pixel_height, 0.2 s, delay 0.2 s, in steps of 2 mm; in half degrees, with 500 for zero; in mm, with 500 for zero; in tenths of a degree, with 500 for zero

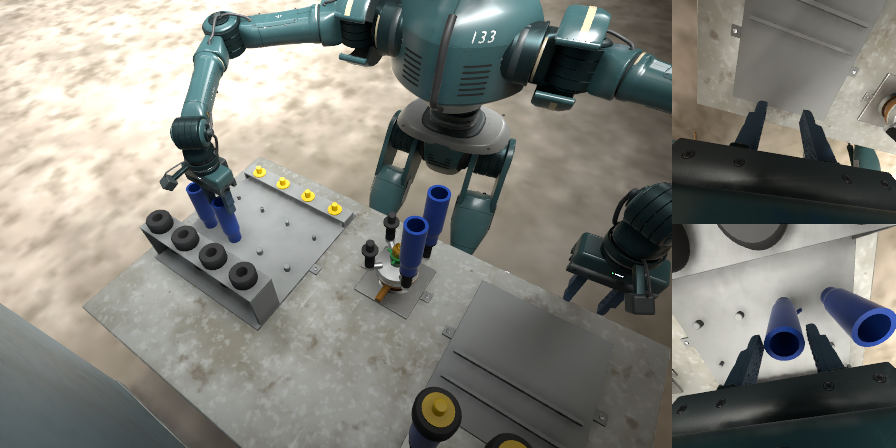R -307 674 631, 0 100 2, -83 -1 55, 52. L 376 587 309, -1 100 -1, -86 0 51, 40. Base. Camera 1537, -4 77 64, 100 5 0

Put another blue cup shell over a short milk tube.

R223209420500500500500 L586299475 B500500500
